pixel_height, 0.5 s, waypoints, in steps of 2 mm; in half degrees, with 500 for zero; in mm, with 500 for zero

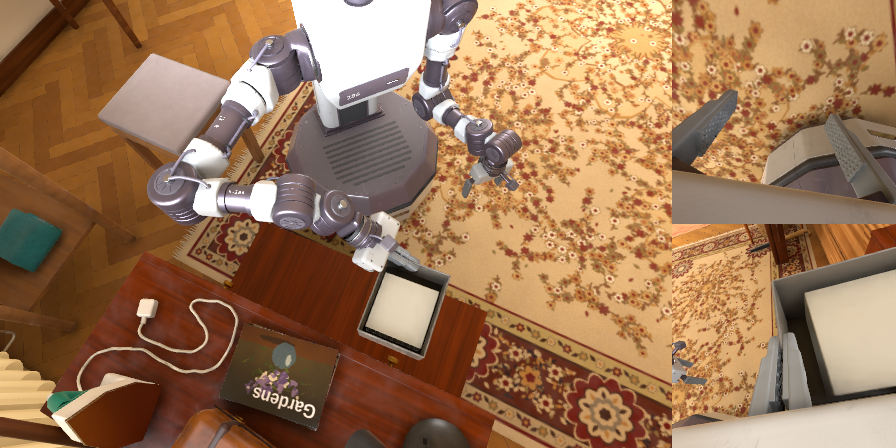R 95 787 233, 75 58 -32, -39 0 -92, 2. L 357 1125 592, 0 100 0, -94 0 -35, 104. Camera 1365, -9 91 39, 100 10 0

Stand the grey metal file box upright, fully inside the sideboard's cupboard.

R404271218499525500498 L480186120500500500500
